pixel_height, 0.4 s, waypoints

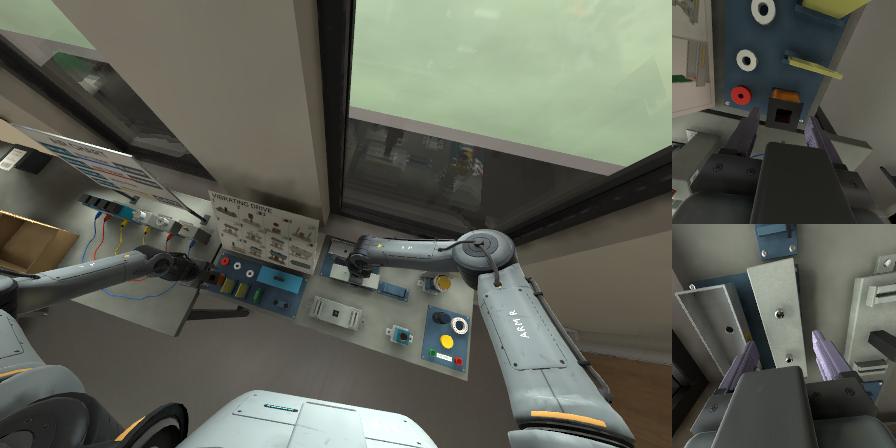R 77 899 134, 0 100 0, -25 0 -97, 78. L -495 891 124, 0 100 0, -21 0 -98, 66. Base. Head 8 69. Camera 967, 0 93 36, 100 0 0

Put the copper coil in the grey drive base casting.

R353275028500500500500 L212277046500499500500 B500500500
